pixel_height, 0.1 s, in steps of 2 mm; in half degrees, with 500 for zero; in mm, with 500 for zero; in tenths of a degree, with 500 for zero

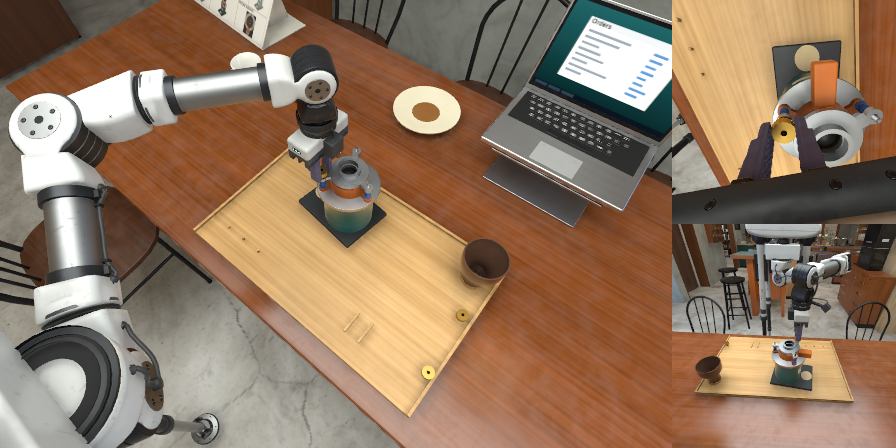R -41 605 478, 0 100 -1, 63 1 77, 23. Base. Camera 1537, -2 86 51, 100 2 0

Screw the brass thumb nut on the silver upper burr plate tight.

R321169466501562499494 B500500500
